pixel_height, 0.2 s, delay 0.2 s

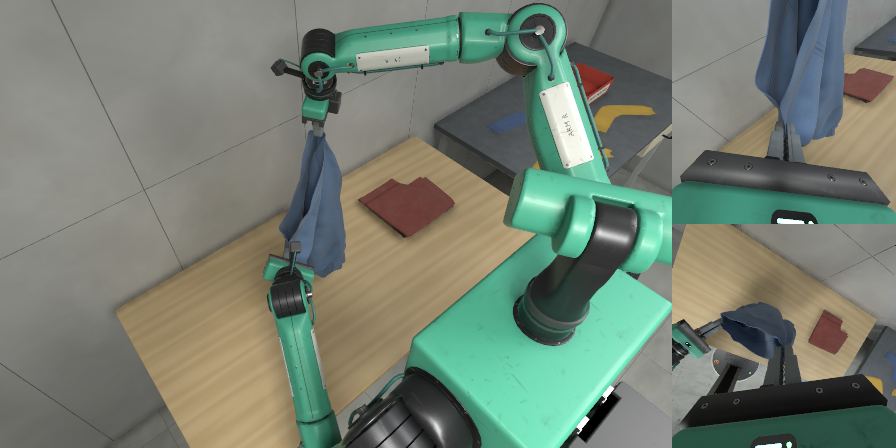R -48 610 814, -6 97 22, 23 -20 95, 3. L -132 886 663, -11 44 89, 92 38 -8, 4. Base. Camera 1287, -1 76 65, 100 1 0

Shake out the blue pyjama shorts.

R321129665508481500501 L277251413482506512502 B500500500
